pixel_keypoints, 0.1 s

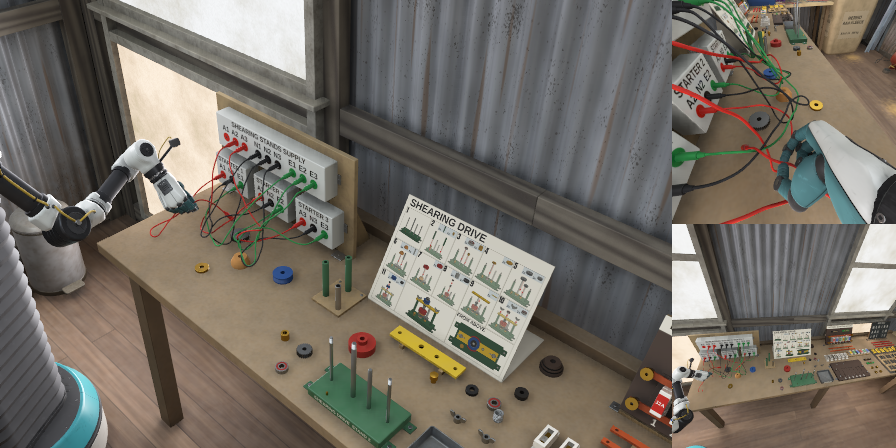R -421 -51 2101, 47 45 76, 38 68 -63, 0, tips 18 38 106, 20 51 108, 7 44 63, -10 41 57, -21 41 51. Base. Camera 1271, 0 -81 -59

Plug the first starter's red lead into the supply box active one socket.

R325438494351462496354470493t500510495i501490494m500500500r500501499l500500500 B500500500
